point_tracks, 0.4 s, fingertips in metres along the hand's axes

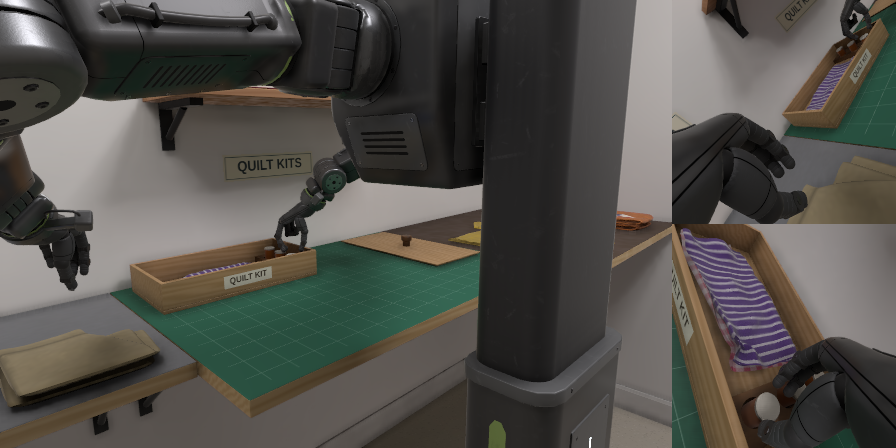R -107 58 1130, 3 98 18, -96 -2 27, 31, tips 13 18 104, 20 61 105, 5 61 105, -8 34 55, -18 33 50. L -369 73 646, -4 88 47, 17 46 -87, 22, tips 13 -22 104, 18 -56 105, 3 -57 105, -10 -57 102, -24 -59 92. Base. Camera 336, -2 -98 -19
0: (289.5, 198.2, 1.108)
1: (301.4, 246.6, 1.123)
2: (282.2, 245.8, 1.137)
3 thumb: (0.013, 0.018, 0.104)
4 index: (0.020, 0.061, 0.105)
5 middle: (0.005, 0.061, 0.105)
6 ring: (-0.008, 0.034, 0.055)
7 little: (-0.018, 0.033, 0.050)
10: (53.3, 197.2, 0.590)
11: (69.7, 282.7, 0.628)
12: (79.3, 266.1, 0.664)
13 thumb: (0.013, -0.022, 0.104)
14 index: (0.018, -0.056, 0.105)
15 middle: (0.003, -0.057, 0.105)
16 ring: (-0.010, -0.057, 0.102)
17 little: (-0.024, -0.059, 0.092)
base: (0.000, 0.000, 0.000)

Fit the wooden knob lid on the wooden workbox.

0: (311.1, 185.5, 1.138)
1: (321.3, 233.3, 1.149)
2: (304.3, 231.7, 1.173)
3 thumb: (0.012, 0.017, 0.104)
7 little: (-0.018, 0.033, 0.049)
10: (53.5, 197.0, 0.590)
11: (69.8, 282.7, 0.628)
12: (79.4, 265.9, 0.664)
13 thumb: (0.013, -0.021, 0.104)
16 ring: (-0.011, -0.056, 0.102)
17 little: (-0.023, -0.059, 0.092)
